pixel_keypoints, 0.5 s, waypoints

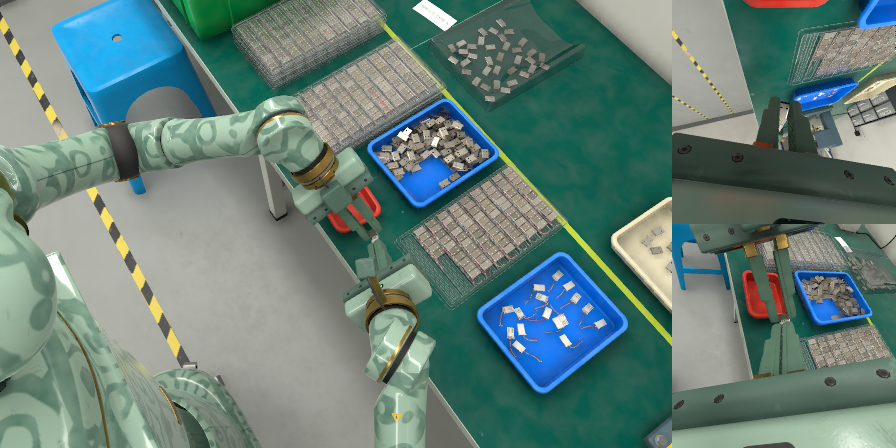R 62 40 852, -7 -57 82, 80 -52 -30, 0. L 50 6 882, 59 65 49, 79 -59 -18, 11. Camera 915, 1 -42 -91

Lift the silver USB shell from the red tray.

R550622502535543501543535503 L485425500536499501526511499
